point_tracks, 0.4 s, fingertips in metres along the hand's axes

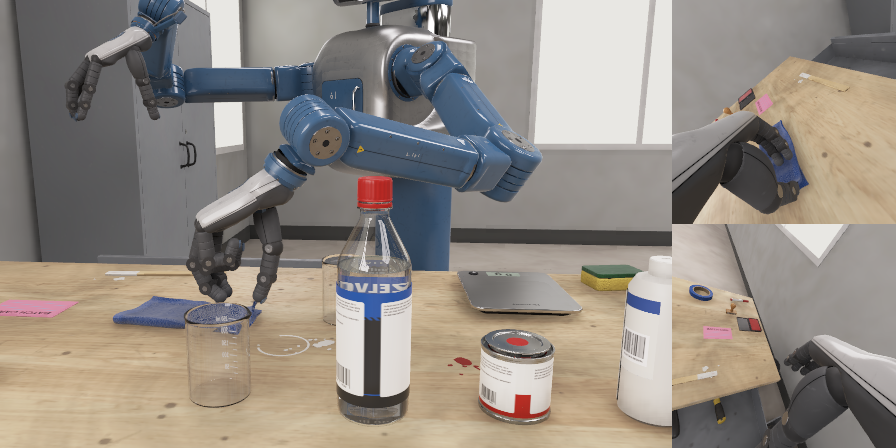R -489 -251 1232, 0 98 18, -77 12 -62, 136, tips 21 -15 175, 30 148 177, 6 149 178, -18 150 173, -40 147 146. L -148 102 856, 0 98 18, 98 3 -17, 38, tips 21 -37 177, 34 -96 178, 9 -96 178, -14 -57 93, -31 -56 85. Camera 1199, 0 -98 -18
0: (113.1, 55.6, 1.209)
1: (151.4, 111.4, 1.280)
2: (80.3, 110.9, 1.183)
3 thumb: (0.021, -0.015, 0.175)
4 index: (0.030, 0.148, 0.177)
5 middle: (0.006, 0.149, 0.178)
6 ring: (-0.018, 0.150, 0.173)
7 little: (-0.040, 0.147, 0.146)
10: (237.1, 212.4, 0.834)
11: (257.8, 289.2, 0.851)
12: (222.3, 287.4, 0.861)
13 thumb: (0.021, -0.037, 0.177)
14 index: (0.034, -0.096, 0.178)
15 middle: (0.009, -0.096, 0.178)
16 ring: (-0.014, -0.057, 0.093)
17 little: (-0.031, -0.056, 0.085)

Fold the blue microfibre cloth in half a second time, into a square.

0: (113.0, 55.7, 1.210)
1: (151.3, 111.5, 1.280)
2: (80.2, 110.9, 1.183)
10: (231.9, 202.2, 0.832)
11: (254.7, 279.0, 0.848)
12: (219.1, 278.3, 0.858)
13 thumb: (0.021, -0.036, 0.177)
14 index: (0.034, -0.097, 0.178)
15 middle: (0.009, -0.097, 0.178)
17 little: (-0.030, -0.056, 0.085)
